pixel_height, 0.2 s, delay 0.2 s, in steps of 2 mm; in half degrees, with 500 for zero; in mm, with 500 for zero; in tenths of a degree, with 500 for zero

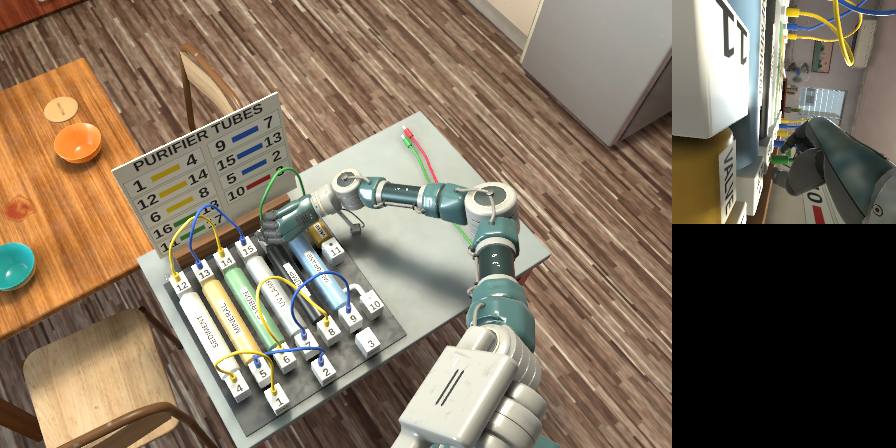R -168 1217 695, -80 53 28, -44 -21 -87, 14, tips 16 27 124, 15 68 126, 7 44 69, -10 41 61, -22 40 56. Base. Camera 2092, 0 87 50, 100 1 0

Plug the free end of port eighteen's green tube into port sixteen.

R263223446500500500498t499500501i500499500m500500503r500500503l500501501 B500500500
